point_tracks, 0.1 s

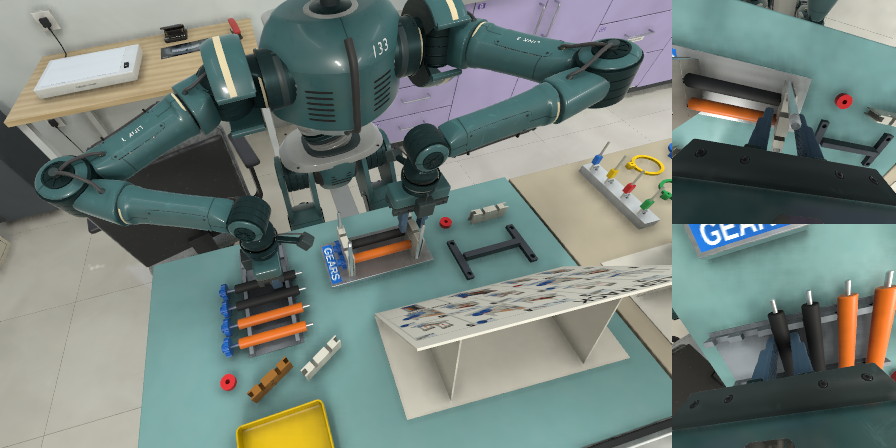R -130 116 719, 7 60 80, 25 76 -60, 19. L 162 0 714, 7 60 80, 96 -25 10, 30. Base. Camera 661, -7 -60 -80
0: (261.6, 246.3, 0.623)
1: (273.8, 269.0, 0.731)
2: (276.4, 284.4, 0.707)
10: (417.8, 184.1, 0.618)
11: (421.5, 220.0, 0.716)
12: (399.6, 225.7, 0.711)
base: (0.000, 0.000, 0.000)

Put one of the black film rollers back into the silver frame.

0: (259.7, 242.2, 0.612)
1: (272.5, 266.5, 0.718)
2: (274.8, 280.6, 0.697)
10: (418.8, 179.3, 0.608)
11: (422.4, 216.3, 0.706)
12: (400.1, 222.1, 0.701)
